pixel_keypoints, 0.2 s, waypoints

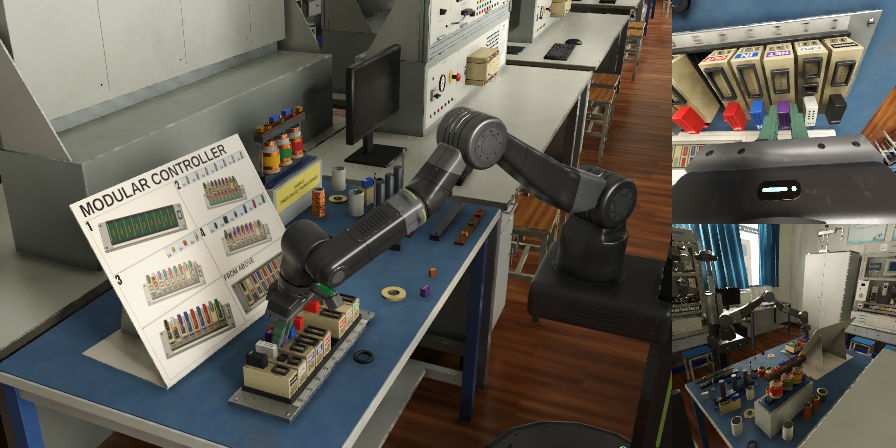R -110 222 1451, -25 82 51, -42 38 -82, 15. Base. Camera 886, -1 -91 -41

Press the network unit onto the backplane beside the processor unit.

R457602503446668498441676507 B500500500
